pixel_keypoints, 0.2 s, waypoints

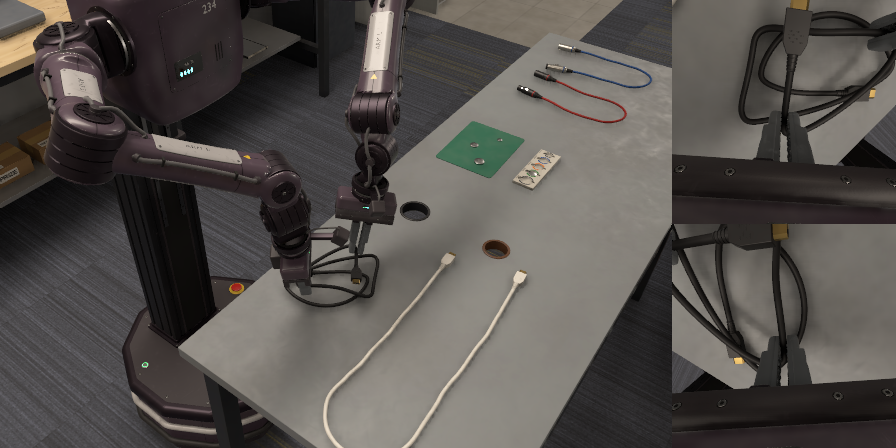R -58 117 1250, 13 65 75, 0 75 -66, 6. L 41 44 1310, -16 83 54, -99 -13 -10, 6. Base. Camera 956, 0 -75 -66

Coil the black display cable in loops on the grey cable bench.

R458532502469586499469599502 L531459503516535504525535505 B500500500
